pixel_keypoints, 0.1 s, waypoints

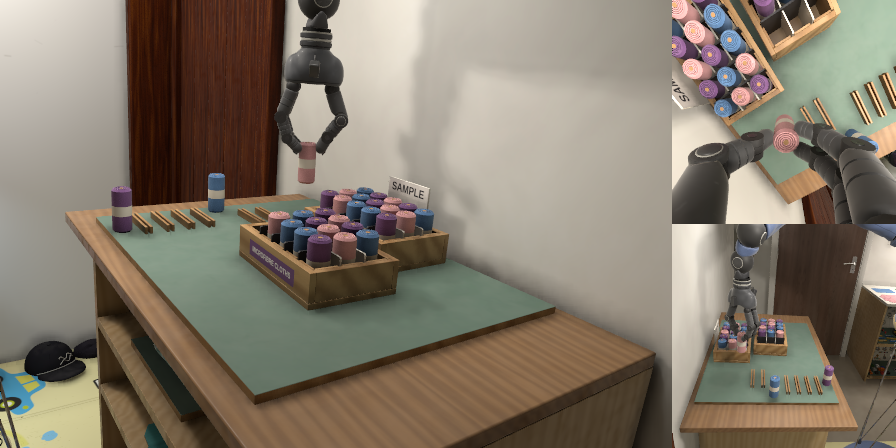R -52 -159 1103, -8 96 28, -100 -8 0, 24, tips 0 -24 176, 15 22 178, -15 23 178. Base. Camera 339, 8 -96 -28

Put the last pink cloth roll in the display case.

R473271410476375414459373408t500507498i500494498m500492498 B500499500
